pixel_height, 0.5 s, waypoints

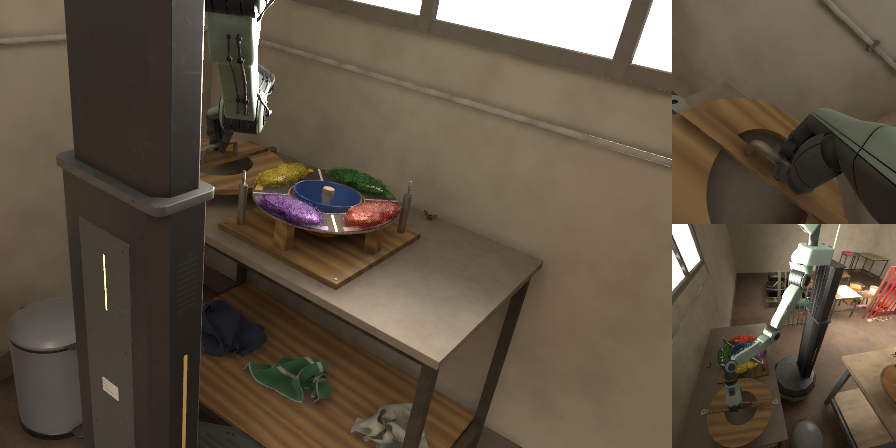R -269 658 1744, 0 100 0, -80 0 61, 0, tips 20 46 148, 26 66 150, 6 64 149, -16 67 145. Base. Camera 777, 6 45 89, 99 -13 0

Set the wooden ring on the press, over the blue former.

R224108239500500500500t502519493i500486495m500495497r500497499 B500500500
